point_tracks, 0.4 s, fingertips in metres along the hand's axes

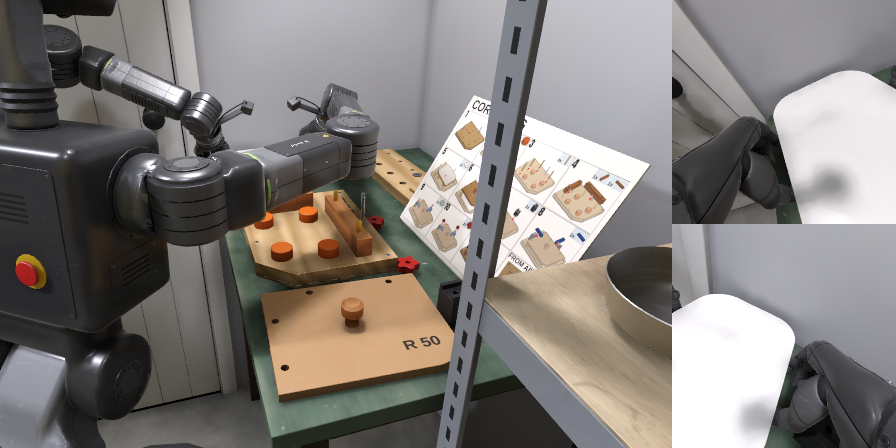R -88 -159 1269, -24 89 38, -33 -44 83, 32, tips 10 15 124, 13 80 125, 6 43 75, -10 40 67, -20 35 60. L -270 -126 1206, 22 81 55, 41 43 -80, 32, tips 9 -14 124, 14 -79 125, 6 -44 74, -10 -40 66, -20 -34 60. Base. Camera 492, 1 -88 -47
0: (312.0, 119.1, 1.223)
1: (304.7, 166.6, 1.247)
2: (299.5, 160.0, 1.290)
3 thumb: (0.010, 0.015, 0.124)
4 index: (0.013, 0.080, 0.125)
5 middle: (0.006, 0.043, 0.075)
6 ring: (-0.010, 0.040, 0.067)
7 little: (-0.020, 0.035, 0.060)
10: (210.5, 129.7, 1.141)
11: (230.3, 176.7, 1.185)
12: (225.6, 169.6, 1.227)
13 thumb: (0.009, -0.014, 0.124)
14 index: (0.014, -0.079, 0.125)
15 middle: (0.006, -0.044, 0.074)
16 ring: (-0.010, -0.040, 0.066)
17 little: (-0.020, -0.034, 0.060)
base: (0.000, 0.000, 0.000)

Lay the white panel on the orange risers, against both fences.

0: (309.9, 110.7, 1.212)
1: (302.3, 158.7, 1.235)
2: (296.9, 152.3, 1.279)
3 thumb: (0.015, 0.014, 0.124)
4 index: (0.015, 0.078, 0.125)
6 ring: (-0.010, 0.041, 0.066)
7 little: (-0.019, 0.035, 0.061)
10: (212.0, 120.0, 1.131)
11: (232.3, 167.7, 1.175)
12: (227.5, 160.8, 1.217)
13 thumb: (0.015, -0.014, 0.125)
14 index: (0.015, -0.079, 0.125)
16 ring: (-0.010, -0.040, 0.067)
17 little: (-0.019, -0.034, 0.060)
